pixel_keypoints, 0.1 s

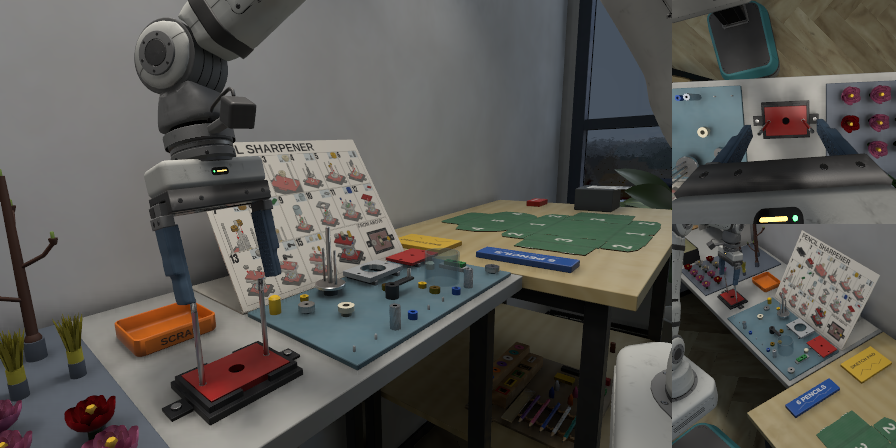R -108 55 408, 22 98 2, -68 17 -71, 92. Camera 245, -5 -98 -19

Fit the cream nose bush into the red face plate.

R385357521448510525359541526
